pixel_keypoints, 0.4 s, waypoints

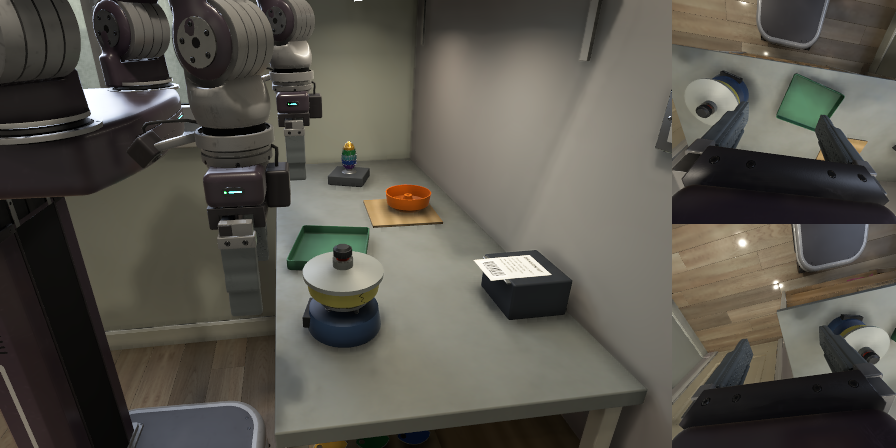R -88 52 452, 2 91 41, -8 -41 91, 94. L -67 -104 749, 2 91 41, -8 -41 91, 94. Base. Camera 437, -2 -91 -41

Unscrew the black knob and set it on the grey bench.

R401405500408618500419534500 L461308479466407458464427505 B500500500
